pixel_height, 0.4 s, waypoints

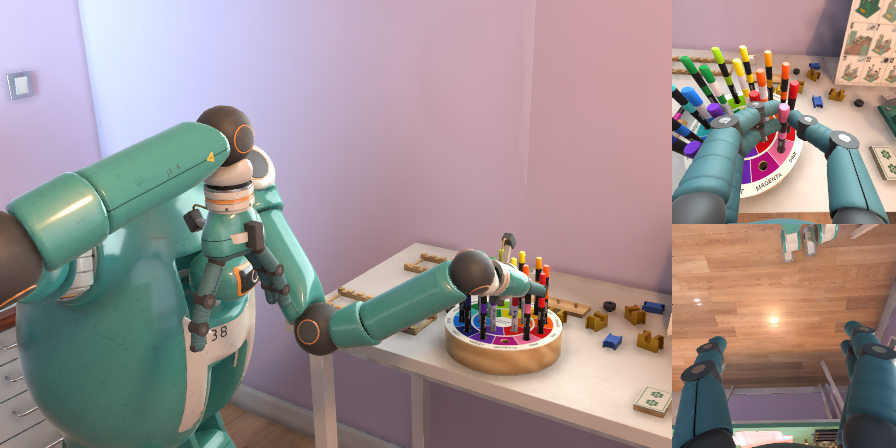R -143 431 893, -1 100 0, 60 1 80, 126, tips 0 -75 146, 12 74 147, -12 74 147. L 325 601 1312, 55 46 70, 78 -1 -62, 4, tips 0 11 145, 12 -10 146, -12 -10 145. Base. Camera 764, -2 33 94, 100 5 0

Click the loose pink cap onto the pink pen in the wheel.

R239314334500500500500 L526281177500500500496t500484492i500514494m500513495 B500500500
